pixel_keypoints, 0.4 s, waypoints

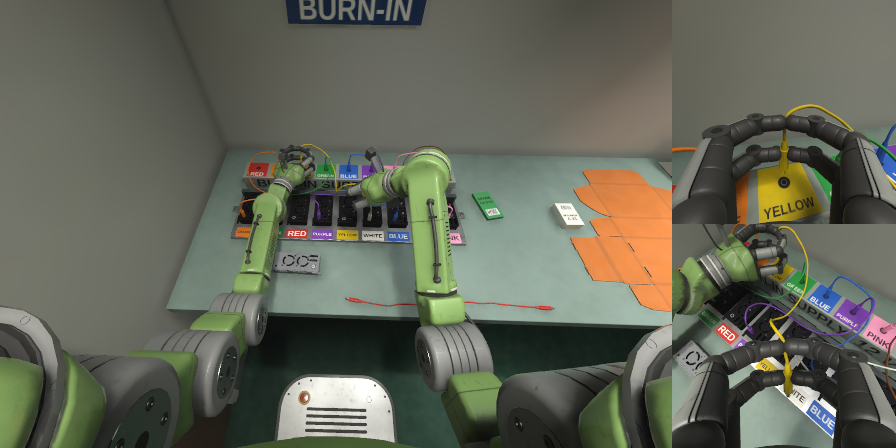R 62 -84 714, -40 1 92, 79 -51 35, 0, tips 18 -6 130, 18 7 131, -18 14 129, -18 -6 129. L -112 -236 880, 27 -78 57, 96 22 -15, 0, tips 19 7 130, 18 -5 130, -18 -9 129, -18 10 129. Base. Camera 714, 0 -57 -82

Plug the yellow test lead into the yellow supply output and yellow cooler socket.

R548442500t500518485i500471475m500475482r500525479 L451429502t500482485i500527477m500525481r500475481 B500500500
